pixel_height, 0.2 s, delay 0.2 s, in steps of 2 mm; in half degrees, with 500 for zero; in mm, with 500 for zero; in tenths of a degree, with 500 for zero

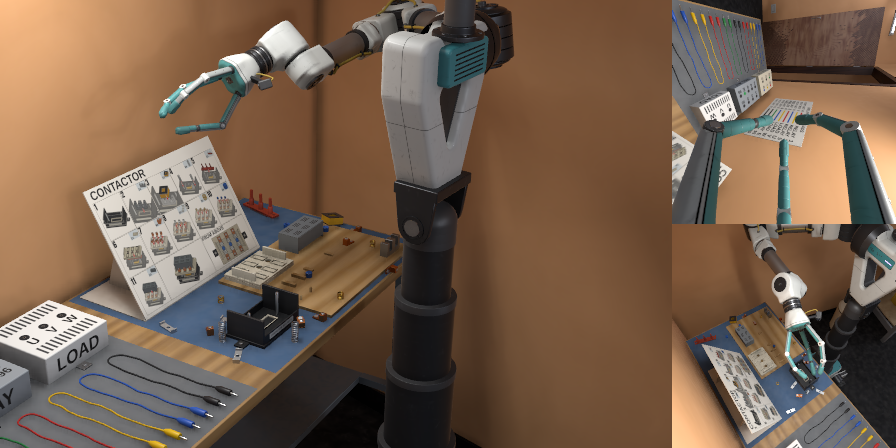R -299 598 1756, -69 33 -64, -53 -84 14, 39, tips 0 -26 200, 23 13 200, -23 13 200. Base. Camera 1886, 1 42 91, 100 -2 0

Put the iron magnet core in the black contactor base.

R207088661514490543501t500500500i500500500m499500500 B500500500
